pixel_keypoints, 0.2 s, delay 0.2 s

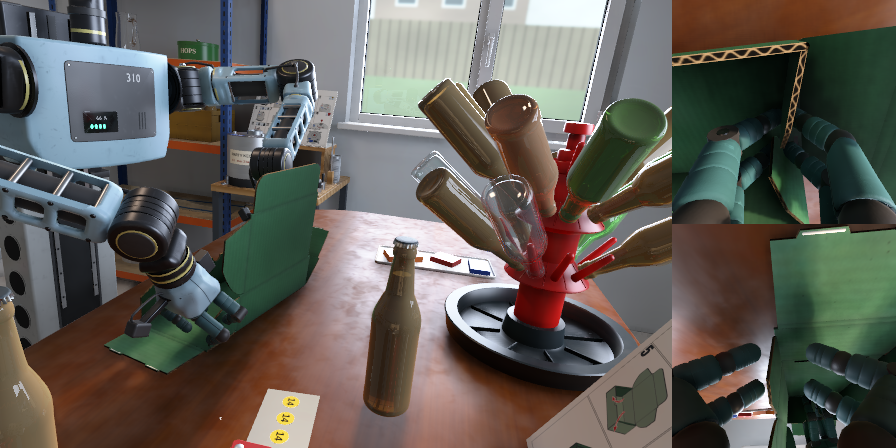R -189 159 671, 16 72 68, -86 -23 45, 34, tips 19 -25 110, 19 25 109, -19 25 109, -19 -25 110. L -124 98 917, 1 97 24, 54 -21 81, 0, tips 21 6 131, 19 -8 131, -19 -10 130, -19 6 131. Base. Camera 1136, 7 -96 -29

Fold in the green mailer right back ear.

R331551554370640541353614550t500500501i500501501m500500501r500500500 L436493506444574509435579503t503498500i500507499m500507497r500485492 B500500500
